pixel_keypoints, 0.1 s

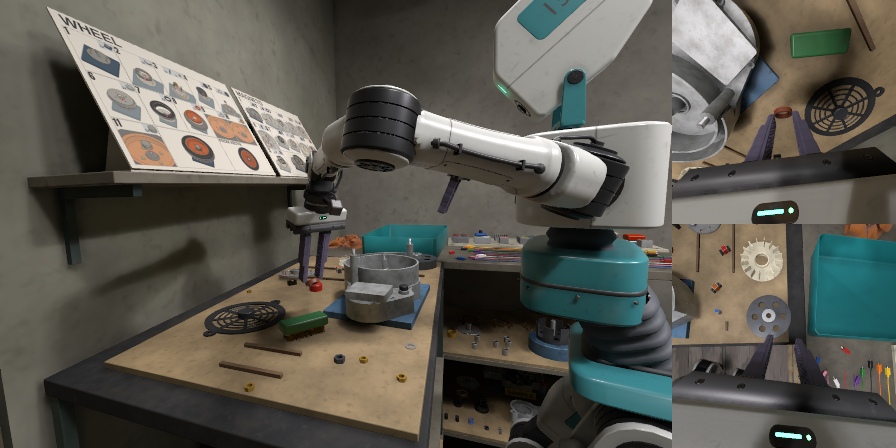R 387 -53 1139, -30 91 29, 49 -12 87, 40. L -59 120 752, -12 93 33, -83 9 -55, 32. Base. Camera 1153, -3 -99 -11

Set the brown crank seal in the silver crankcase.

R619429499604478500607476500 L479504498467576502482572495 B500500550
